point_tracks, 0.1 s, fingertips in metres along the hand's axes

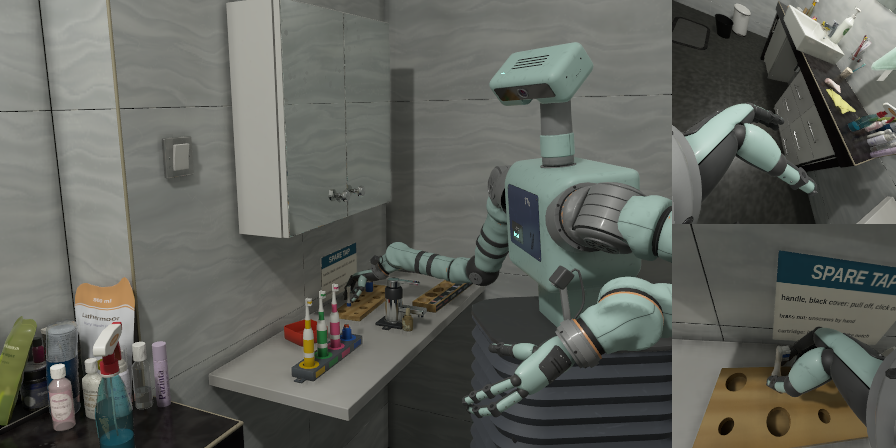R 43 232 1919, -46 86 -20, -60 -14 79, 10, tips 13 23 104, 13 56 105, 5 37 62. L 200 205 831, -65 25 72, 48 -60 64, 81, tips 13 10 103, 18 -89 104, 3 -89 105. Base. Camera 1401, -3 -98 -19
0: (365.9, 263.4, 1.943)
1: (351.6, 298.1, 1.907)
2: (345.6, 295.9, 1.931)
3 thumb: (0.013, 0.023, 0.104)
4 index: (0.013, 0.056, 0.105)
5 middle: (0.005, 0.037, 0.062)
10: (563.7, 366.8, 0.744)
11: (494.3, 346.8, 0.863)
12: (469.9, 403.0, 0.798)
13 thumb: (0.013, 0.010, 0.103)
14 index: (0.018, -0.089, 0.104)
15 middle: (0.003, -0.089, 0.105)
base: (0.000, 0.000, 0.000)

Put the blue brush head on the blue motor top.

0: (365.8, 263.4, 1.943)
1: (351.0, 297.9, 1.910)
2: (346.1, 296.1, 1.929)
3 thumb: (0.013, 0.028, 0.104)
4 index: (0.013, 0.052, 0.105)
10: (563.5, 366.9, 0.744)
11: (494.2, 346.8, 0.863)
12: (469.8, 403.0, 0.798)
